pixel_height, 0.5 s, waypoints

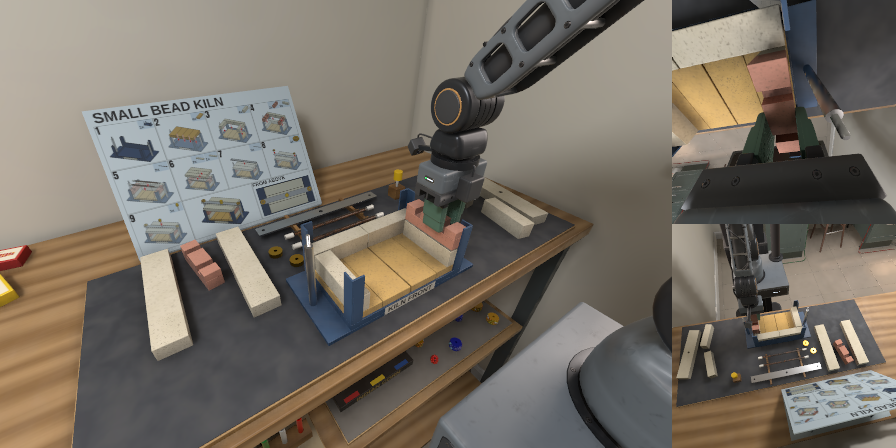R 178 293 437, 0 100 0, 85 0 52, 29. Base. Camera 410, -1 57 82, 100 1 0

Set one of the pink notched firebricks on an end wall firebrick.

R441218115500499500515 B500500500
